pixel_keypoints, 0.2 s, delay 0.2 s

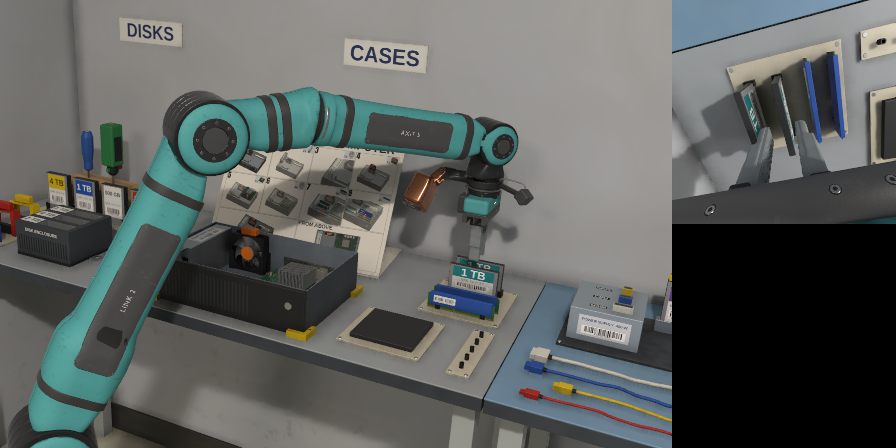R 281 55 1489, -5 95 32, -43 27 -86, 26. Base. Camera 1430, 5 -94 -32

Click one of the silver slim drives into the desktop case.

R645464503 B500500500
